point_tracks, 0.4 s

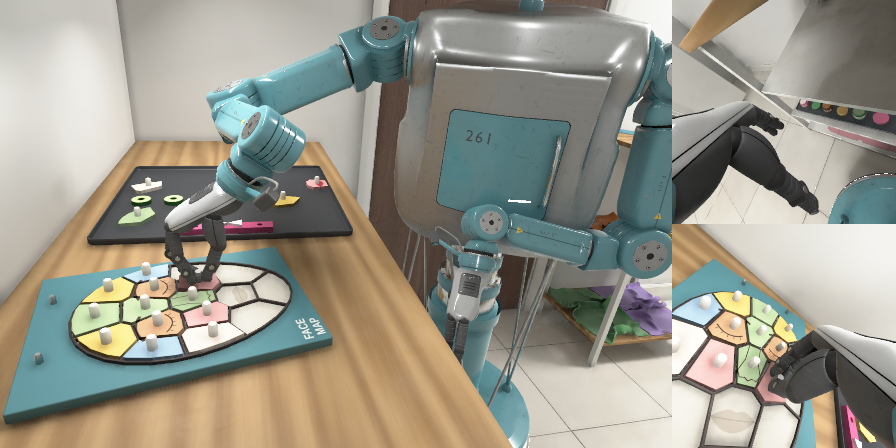R -199 70 635, -6 91 42, -100 -3 -7, 3, tips 16 36 124, 24 54 126, 6 55 124. L 220 213 829, -1 84 54, 31 -51 80, 96, tips 15 12 123, 21 -106 124, 4 -106 125. Base. Camera 1181, 6 -91 -42
0: (191.0, 193.4, 0.585)
1: (205.6, 271.4, 0.636)
2: (189.0, 271.0, 0.634)
3: (0.016, 0.036, 0.124)
4: (0.024, 0.054, 0.126)
5: (0.006, 0.055, 0.124)
10: (462.9, 287.6, 0.764)
11: (455.0, 315.5, 0.875)
12: (448.7, 359.6, 0.782)
13: (0.015, 0.012, 0.123)
14: (0.021, -0.106, 0.124)
15: (0.004, -0.106, 0.125)
base: (0.000, 0.000, 0.000)

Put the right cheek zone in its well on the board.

0: (189.9, 186.0, 0.581)
1: (203.9, 264.9, 0.632)
2: (189.3, 264.6, 0.631)
3: (0.016, 0.041, 0.123)
4: (0.024, 0.051, 0.124)
5: (0.006, 0.054, 0.124)
10: (462.8, 287.6, 0.764)
11: (454.9, 315.5, 0.875)
12: (448.6, 359.6, 0.782)
